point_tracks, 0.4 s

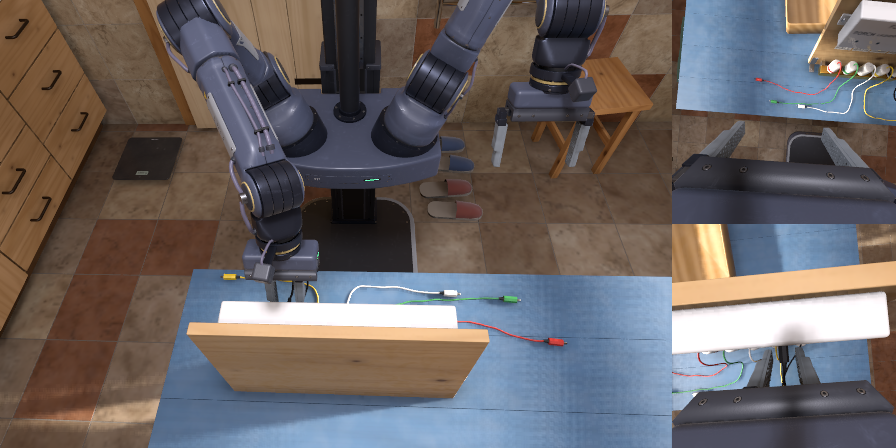R -81 134 753, 3 82 58, -100 -1 6, 31. L 328 -109 747, 3 82 58, -100 -1 7, 110. Base. Camera 1707, -5 -57 -82
0: (279.4, 246.7, 0.684)
1: (301.7, 303.5, 0.752)
2: (271.2, 302.8, 0.755)
10: (550.3, 85.2, 0.678)
11: (492.7, 157.1, 0.752)
12: (573.3, 157.0, 0.742)
base: (0.000, 0.000, 0.000)

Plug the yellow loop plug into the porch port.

0: (267.1, 202.4, 0.701)
1: (283.7, 264.5, 0.766)
2: (255.7, 257.8, 0.776)
10: (550.2, 84.9, 0.678)
11: (492.7, 156.8, 0.752)
12: (573.3, 156.7, 0.743)
